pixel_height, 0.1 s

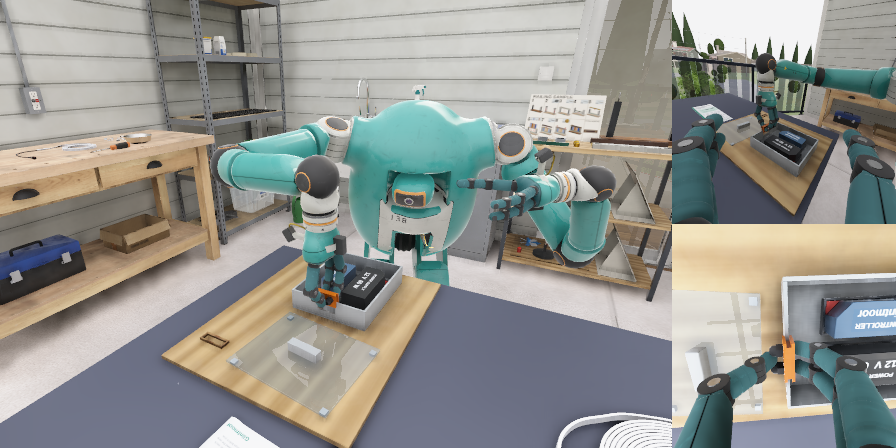R -22 392 612, 4 100 4, 47 -6 88, 14, tips 0 -16 144, 12 16 146, -12 15 146. L 279 224 703, -99 7 -10, -10 -5 99, 126, tips 0 75 145, 12 -74 147, -12 -74 147. Camera 454, 0 37 93, 100 0 0

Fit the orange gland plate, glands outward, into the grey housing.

R325297059500500500486t500520492i500482493m500483493 L479195231
